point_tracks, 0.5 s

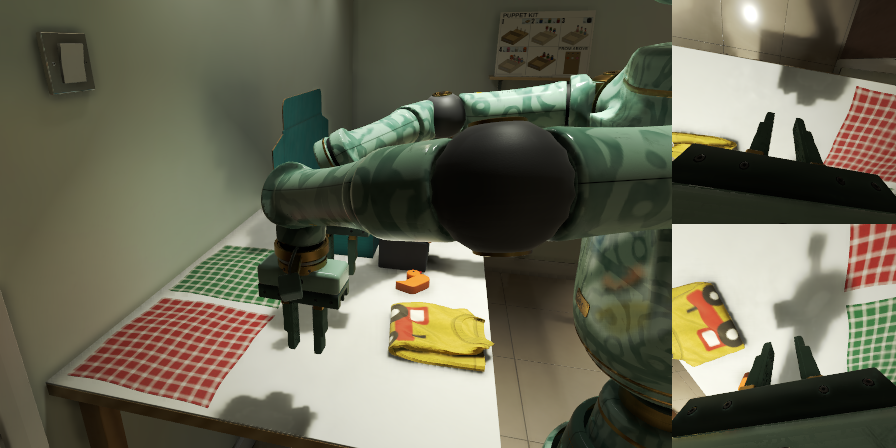R 9 78 842, 2 93 38, -97 -8 23, 30. L -41 162 631, 2 93 37, -95 -10 30, 27. Base. Camera 1266, 0 -93 -37
0: (339.1, 204.4, 0.797)
1: (353.0, 266.5, 0.837)
2: (327.0, 263.9, 0.848)
10: (301.7, 262.1, 0.586)
11: (290.1, 336.5, 0.638)
12: (321.8, 342.5, 0.624)
base: (0.000, 0.000, 0.000)

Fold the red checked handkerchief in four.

0: (319.3, 207.2, 0.782)
1: (333.7, 270.5, 0.822)
2: (307.6, 267.5, 0.833)
10: (280.7, 262.5, 0.584)
11: (270.0, 337.6, 0.635)
12: (302.1, 342.6, 0.623)
